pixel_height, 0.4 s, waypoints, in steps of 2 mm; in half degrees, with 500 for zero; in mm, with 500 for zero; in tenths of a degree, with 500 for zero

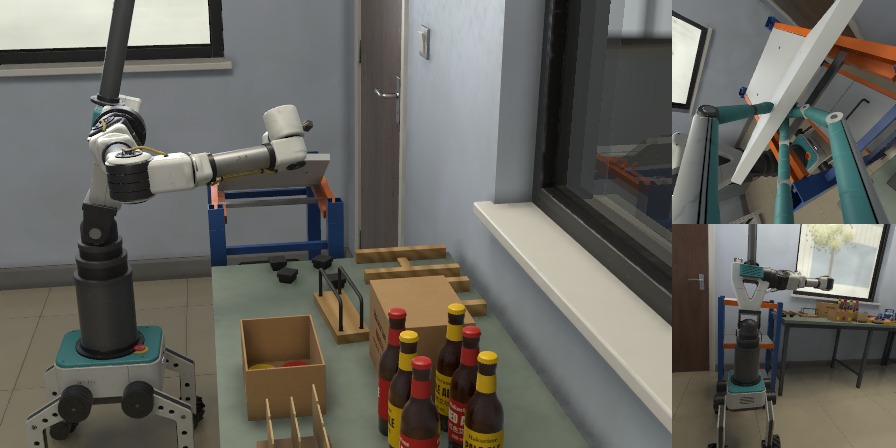R -163 634 2217, -14 55 82, 6 83 -55, 7, tips 0 -22 197, 3 2 198, -3 2 198. Base. Camera 1620, 0 34 94, 100 1 0

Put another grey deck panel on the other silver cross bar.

R272187463502501495559t500538485i452471464m548472465 B500500500
